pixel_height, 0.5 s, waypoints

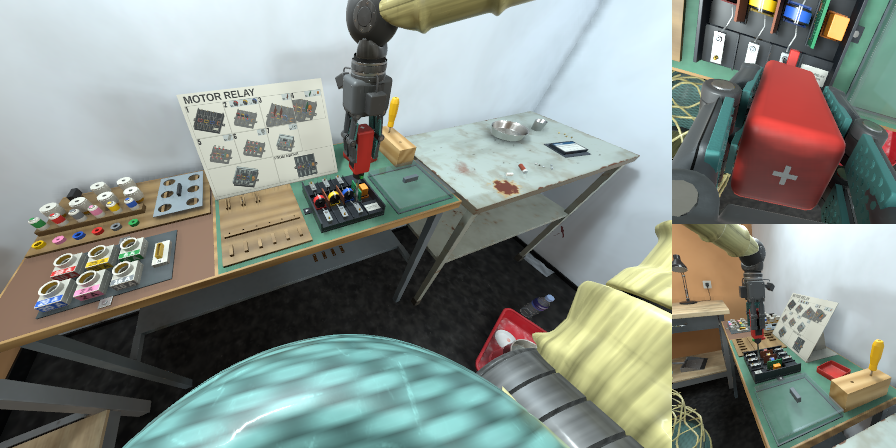R 59 269 481, 0 100 0, 93 0 37, 42. Camera 482, 0 74 67, 100 0 0

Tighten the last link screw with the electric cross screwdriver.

R360151206499500500490
